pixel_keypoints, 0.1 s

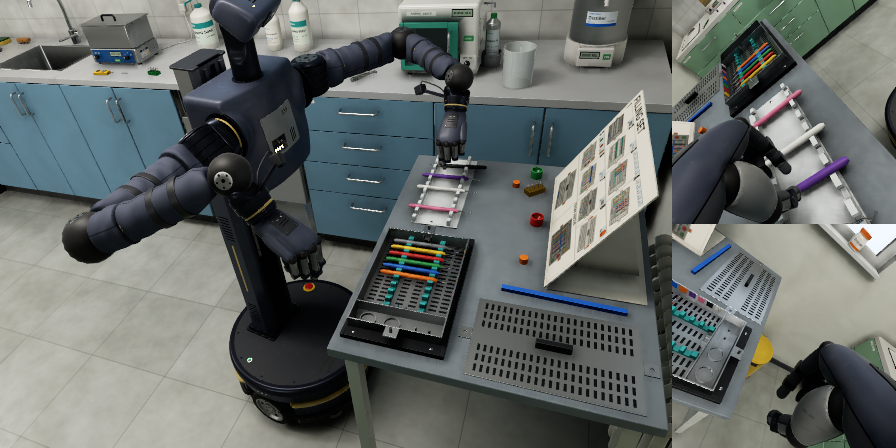R -53 87 915, 12 78 61, 85 23 -47, 6, tips 15 32 124, 15 61 125, 7 44 74, -10 40 66, -22 39 59. L 301 -170 1395, 14 76 64, 35 -64 68, 6, tips 15 -32 124, 15 -62 125, 7 -43 74, -10 -41 66, -22 -39 59. Base. Camera 1707, -13 -78 -61

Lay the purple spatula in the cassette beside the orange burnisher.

R458493500465569499475574502t500500500i500500500m500500500r500500500l501500500 L607352503609404505607415501t500500500i500500500m500500499r500500500l500500500
